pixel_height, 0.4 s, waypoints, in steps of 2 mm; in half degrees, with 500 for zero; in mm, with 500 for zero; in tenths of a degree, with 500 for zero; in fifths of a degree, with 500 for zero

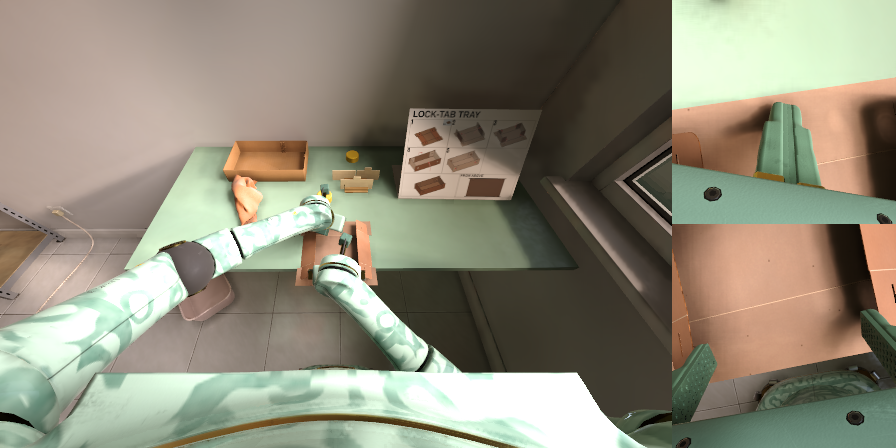R 1 594 253, -1 91 42, 100 1 0, 110. L -13 616 442, 18 86 47, 94 -1 -34, 0. Base. Head 0 54. Camera 1393, 0 81 58, 100 0 0

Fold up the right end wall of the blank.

R350257420501499500496 L331223388500500500501 B500499500
